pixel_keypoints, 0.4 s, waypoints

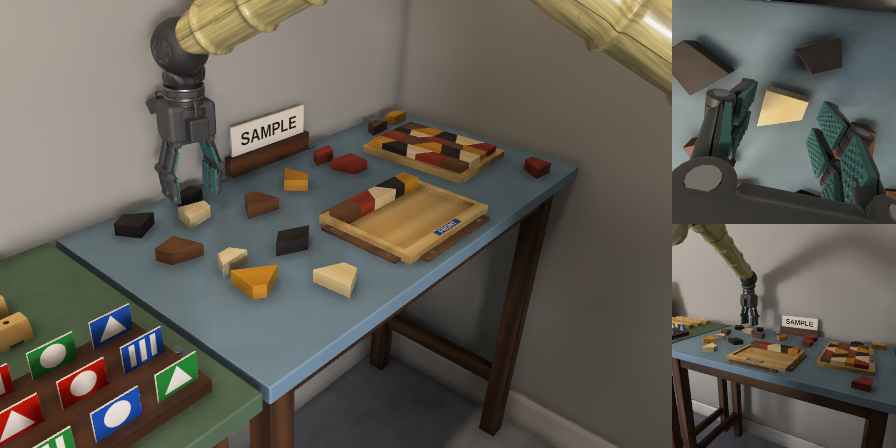R -242 -65 1066, -4 88 48, 80 -26 54, 62. Camera 530, 4 -87 -48

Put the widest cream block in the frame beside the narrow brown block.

R352364514
